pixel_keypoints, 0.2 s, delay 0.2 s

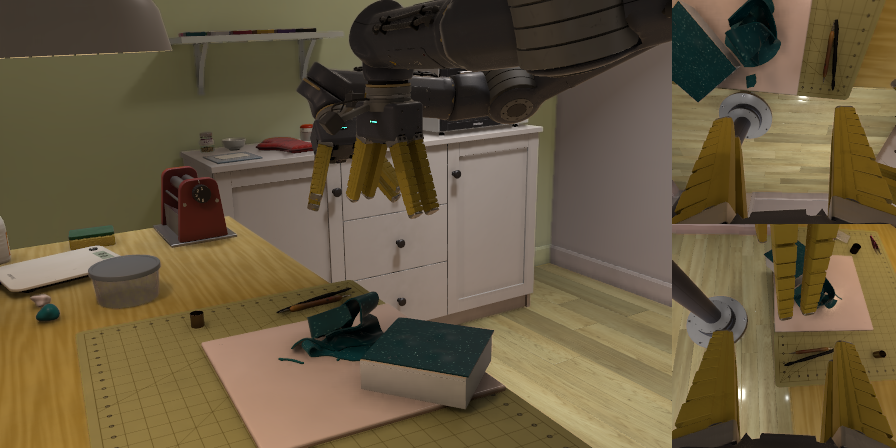R 36 -38 1072, 23 85 -47, -96 11 -26, 110. L 80 -24 967, 4 96 26, -58 -19 79, 110. Camera 406, -4 -96 -26

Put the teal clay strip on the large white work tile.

R504376500 L554344503530455503587477503
